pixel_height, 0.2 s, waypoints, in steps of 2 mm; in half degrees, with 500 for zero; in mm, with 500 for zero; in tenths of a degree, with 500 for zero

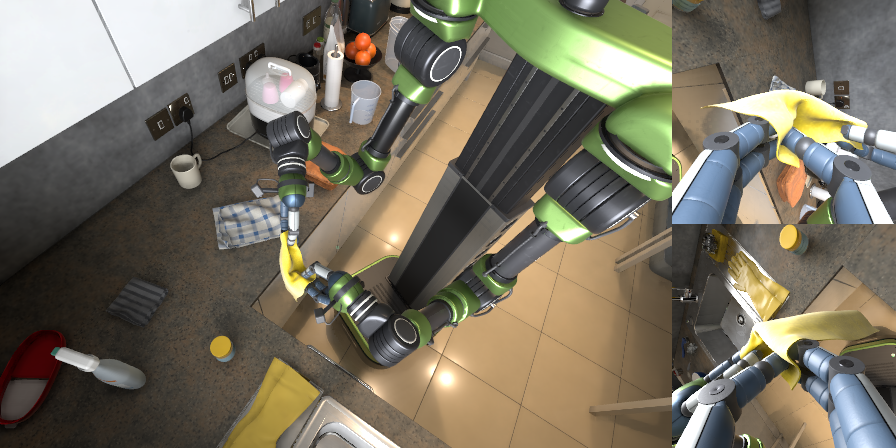R -45 666 381, -1 84 -55, -21 54 82, 0, tips 0 -4 145, 12 3 146, -12 4 147. L -2 707 306, -66 55 51, -26 -80 53, 0, tips 0 5 145, 12 -4 147, -12 -2 147. Base. Camera 1903, 7 84 54, 100 -9 0

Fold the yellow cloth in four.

R295236610501492501500t500527482i500477487m500475485 L312275597489509489500t500472481i500524486m500525485
